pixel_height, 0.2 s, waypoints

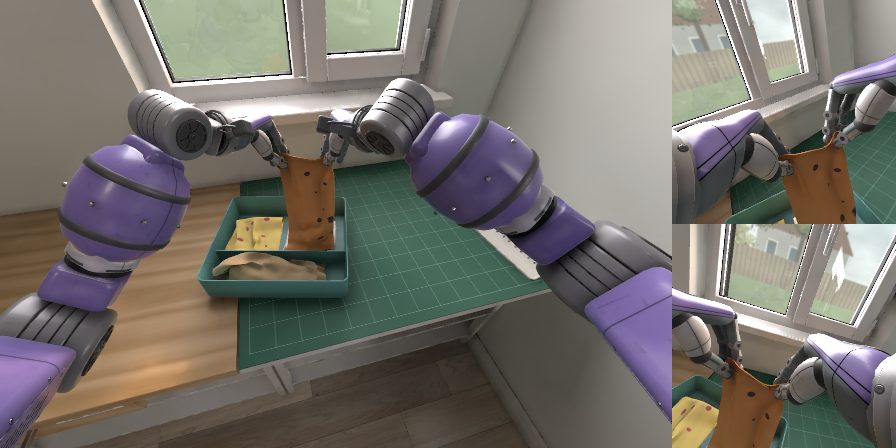R -17 267 459, -36 89 27, -6 -31 95, 0, tips 15 39 125, 22 51 126, 3 52 127, -13 47 122. L -106 273 459, 40 88 25, -7 31 -95, 0, tips 15 -39 125, 22 -52 126, 2 -47 125, -12 -47 122. Base. Head 2 45. Camera 513, 0 71 71, 100 0 0

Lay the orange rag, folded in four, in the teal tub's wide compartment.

R327159237499500500500t502520492i498488495m501493496r500500500 L284161231500500500501t505465482i497523489m503509495r500500500 B500500500 E499500
